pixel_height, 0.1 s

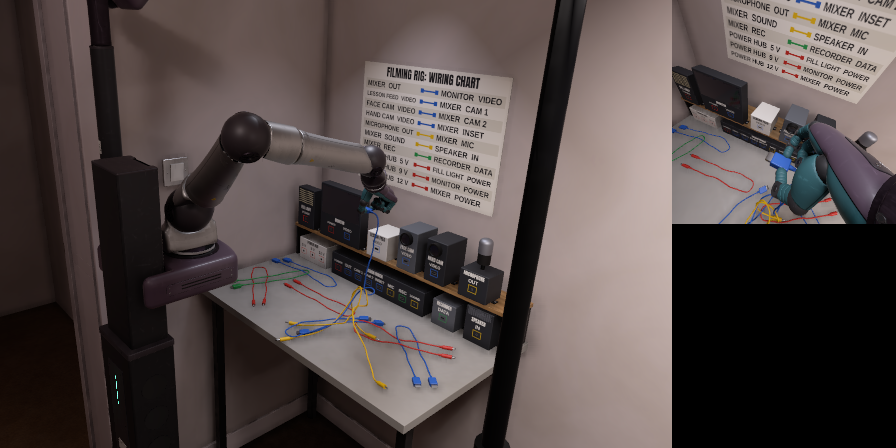R 112 496 1465, -27 92 29, 71 -1 71, 6, tips 18 31 108, 18 61 108, 7 44 63, -10 41 57, -20 38 54. Base. Camera 858, 2 34 94, 100 -5 0

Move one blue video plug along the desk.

R368189430501509501494t503528479i506473480m500500500r500500499l501500500
